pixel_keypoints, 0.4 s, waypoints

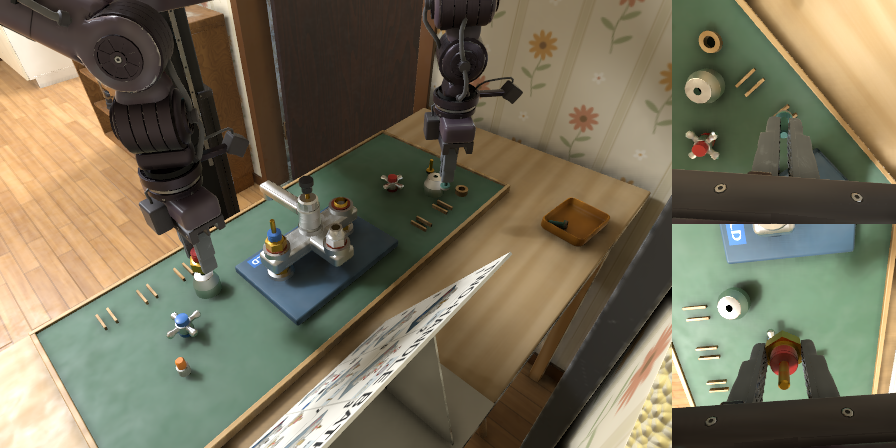R -188 44 598, 3 75 66, 70 45 -55, 29. L 197 -91 768, 7 75 66, -3 66 -75, 6. Base. Camera 580, -4 -75 -66

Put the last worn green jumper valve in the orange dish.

R341441499360540487369552512 L678341570691432543692422535 B500500500
